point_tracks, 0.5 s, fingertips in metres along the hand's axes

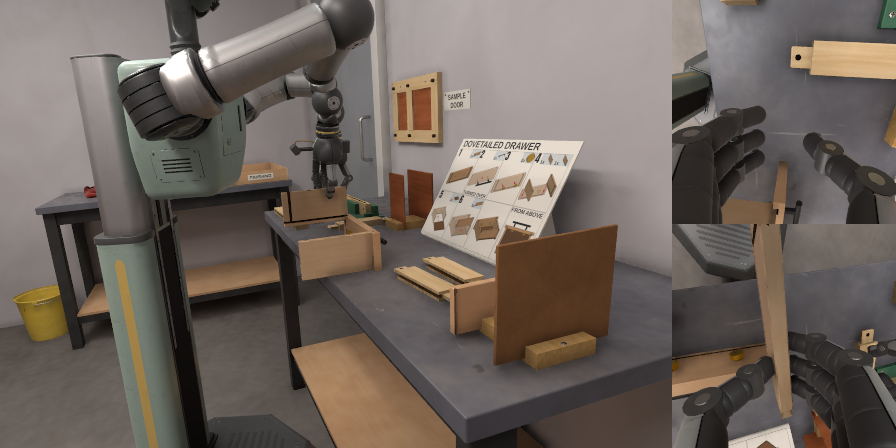R -22 -89 1181, 0 91 42, -27 -40 87, 6, tips 0 -16 144, 23 8 146, 0 8 146, -23 8 146. L -11 -96 1342, 1 98 21, 96 -6 26, 34, tips 0 27 145, 23 -25 147, 0 -25 147, -23 -25 147. Base. Camera 1141, -7 -97 -22
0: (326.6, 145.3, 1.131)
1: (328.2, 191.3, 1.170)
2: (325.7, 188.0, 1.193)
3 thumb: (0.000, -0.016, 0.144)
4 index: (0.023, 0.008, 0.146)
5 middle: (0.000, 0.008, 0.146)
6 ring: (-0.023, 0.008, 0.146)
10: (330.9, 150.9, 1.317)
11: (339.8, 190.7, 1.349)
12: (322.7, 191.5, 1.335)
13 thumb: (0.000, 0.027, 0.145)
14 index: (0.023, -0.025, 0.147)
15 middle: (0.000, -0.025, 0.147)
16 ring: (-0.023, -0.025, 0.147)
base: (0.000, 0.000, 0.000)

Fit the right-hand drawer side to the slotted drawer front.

0: (329.3, 166.5, 1.144)
1: (330.1, 210.9, 1.185)
2: (328.2, 208.0, 1.203)
3 thumb: (0.000, 0.007, 0.132)
4 index: (0.023, -0.006, 0.139)
5 middle: (0.000, -0.006, 0.140)
6 ring: (-0.023, -0.006, 0.140)
10: (330.9, 151.0, 1.317)
11: (339.9, 190.7, 1.349)
12: (322.7, 191.5, 1.335)
